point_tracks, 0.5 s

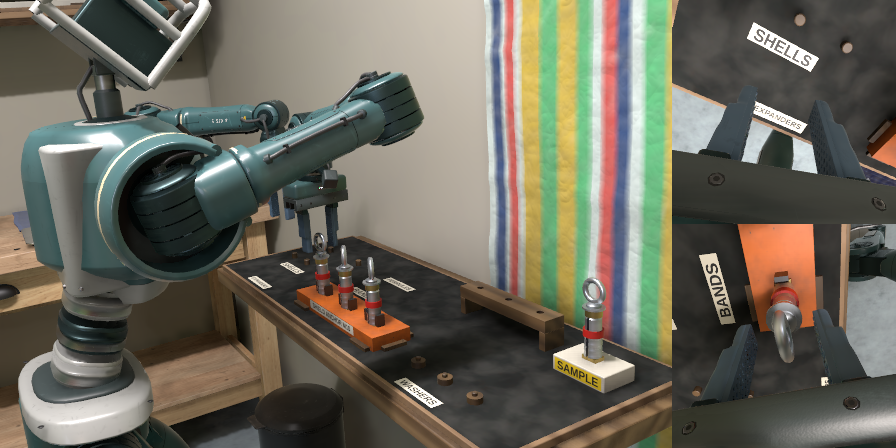R -30 34 1253, 8 96 25, -82 21 -53, 45. L -117 -25 1469, 9 96 25, 68 13 -72, 42. Base. Camera 484, -8 -96 -25
0: (313.2, 177.6, 1.222)
1: (333.5, 237.6, 1.270)
2: (304.1, 245.4, 1.235)
10: (275.1, 156.4, 1.439)
11: (290.2, 212.9, 1.447)
12: (272.4, 209.6, 1.491)
base: (0.000, 0.000, 0.000)

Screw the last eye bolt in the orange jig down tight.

0: (313.5, 178.1, 1.222)
1: (315.9, 237.4, 1.283)
2: (322.8, 246.5, 1.221)
10: (275.1, 156.5, 1.439)
11: (290.2, 213.0, 1.447)
12: (272.3, 209.6, 1.491)
